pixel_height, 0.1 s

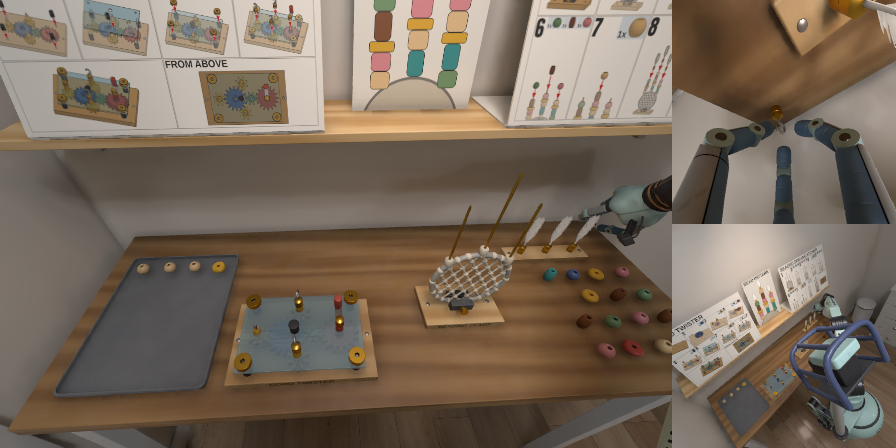R 641 468 537, 7 84 54, -45 -46 76, 28, tips 0 -22 146, 20 11 146, -19 11 146. Base. Head -3 42. Camera 518, 0 67 74, 100 0 0

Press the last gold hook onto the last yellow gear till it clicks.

R596218051500500500501t500500499i499500499m500500500 B500500500
